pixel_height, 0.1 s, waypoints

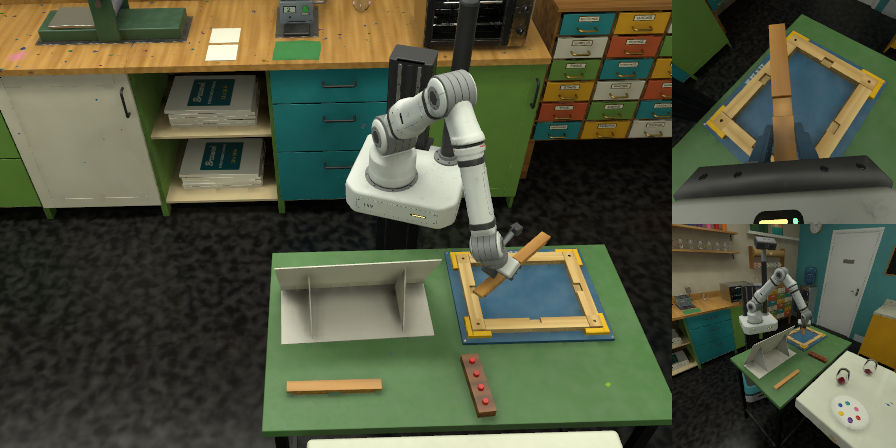R 444 1314 1167, 41 82 39, 69 0 -72, 29. Base. Camera 1470, -1 70 72, 100 1 0

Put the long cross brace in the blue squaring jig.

R508270126500528499485 B500500500
